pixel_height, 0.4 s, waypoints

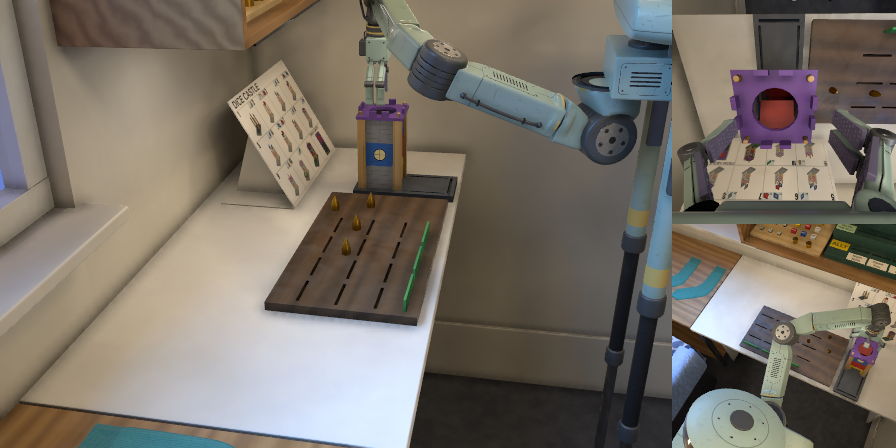R 92 521 1816, 0 100 0, -23 0 -97, 110. Base. Camera 770, -1 43 90, 100 3 0

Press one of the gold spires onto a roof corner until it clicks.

R362106244500500500447
